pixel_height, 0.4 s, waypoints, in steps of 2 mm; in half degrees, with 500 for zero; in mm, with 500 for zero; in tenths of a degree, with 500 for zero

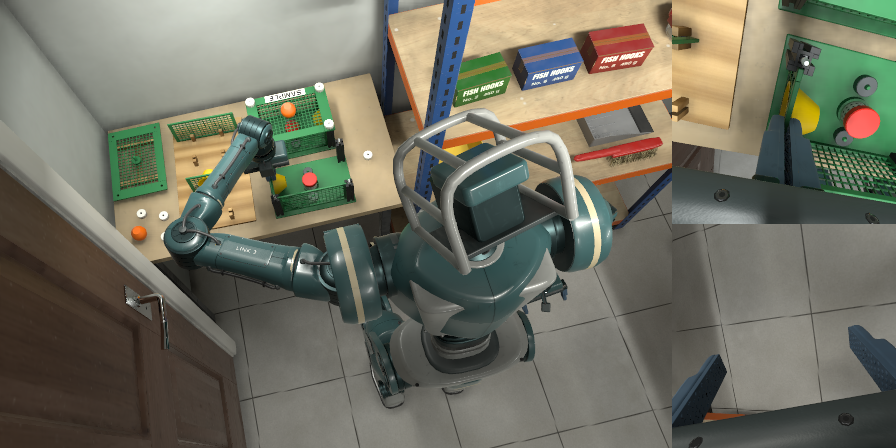R 546 1770 471, 31 92 -23, -93 24 -28, 110. L -236 1302 687, 0 100 0, 98 0 21, 3. Base. Camera 2205, -5 92 39, 100 5 0

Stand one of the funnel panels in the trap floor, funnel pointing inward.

R543302217 L270176447500500500497 B500500500
